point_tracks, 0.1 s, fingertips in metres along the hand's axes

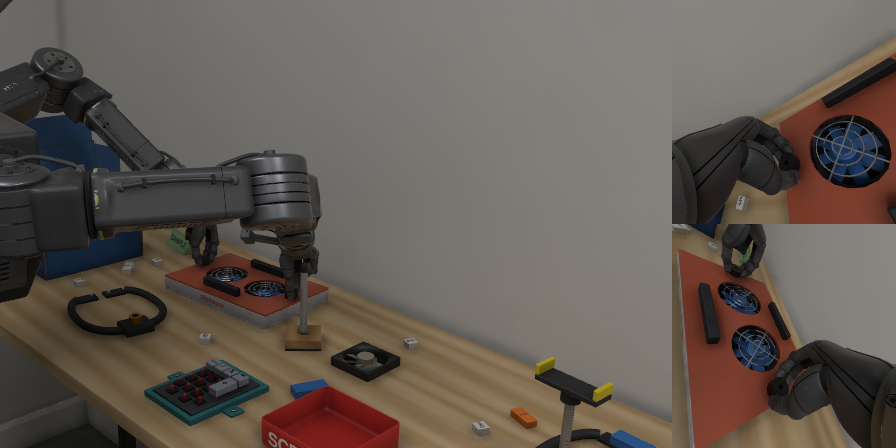R -80 120 1502, -2 95 30, 7 -30 95, 19, tips 12 23 104, 20 55 105, 5 55 105, -9 34 52, -17 33 48. L -263 68 1645, -3 95 31, -40 27 -88, 18, tips 13 -24 104, 20 -55 106, 5 -55 105, -8 -34 52, -17 -33 47. Base. Camera 629, 3 -95 -31
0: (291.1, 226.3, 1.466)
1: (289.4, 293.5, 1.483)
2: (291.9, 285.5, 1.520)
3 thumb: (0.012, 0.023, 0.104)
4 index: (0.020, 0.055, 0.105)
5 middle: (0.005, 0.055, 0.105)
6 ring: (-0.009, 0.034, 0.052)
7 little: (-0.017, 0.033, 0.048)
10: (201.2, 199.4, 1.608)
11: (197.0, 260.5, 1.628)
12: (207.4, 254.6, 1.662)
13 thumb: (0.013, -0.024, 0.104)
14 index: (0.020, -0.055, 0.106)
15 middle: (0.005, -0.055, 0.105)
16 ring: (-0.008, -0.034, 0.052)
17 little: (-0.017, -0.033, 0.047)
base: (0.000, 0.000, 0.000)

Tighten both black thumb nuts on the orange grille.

0: (291.4, 226.1, 1.466)
1: (286.5, 291.1, 1.493)
2: (293.8, 287.0, 1.513)
3 thumb: (0.014, 0.039, 0.099)
4 index: (0.019, 0.049, 0.103)
5 middle: (0.005, 0.047, 0.102)
6 ring: (-0.009, 0.034, 0.051)
7 little: (-0.017, 0.033, 0.046)
10: (200.8, 199.0, 1.609)
11: (197.1, 258.3, 1.638)
12: (207.3, 255.8, 1.653)
13 thumb: (0.014, -0.039, 0.100)
14 index: (0.019, -0.047, 0.103)
15 middle: (0.005, -0.048, 0.102)
16 ring: (-0.008, -0.034, 0.051)
17 little: (-0.017, -0.033, 0.046)
